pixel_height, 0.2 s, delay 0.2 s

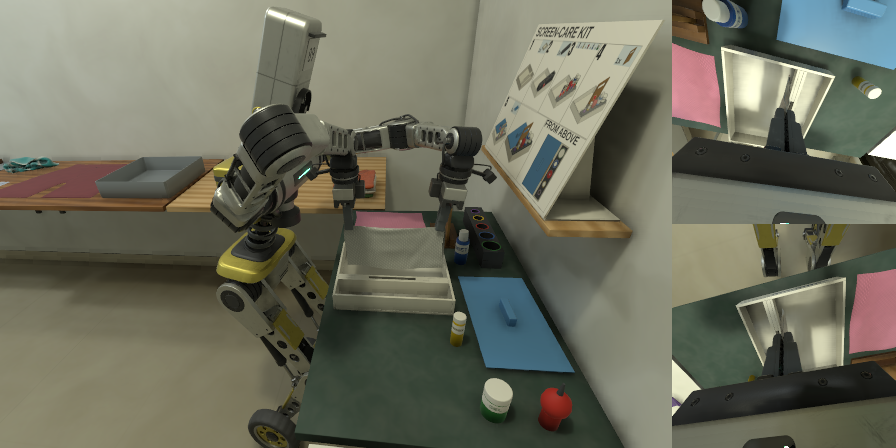R 9 425 756, 4 100 0, 14 0 99, 2. L 231 424 726, -14 99 2, -13 0 -99, 2. Base. Camera 619, -3 49 87, 100 6 0

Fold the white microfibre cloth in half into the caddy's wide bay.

R348225190500500500501 L439225191500500500501 B500500500
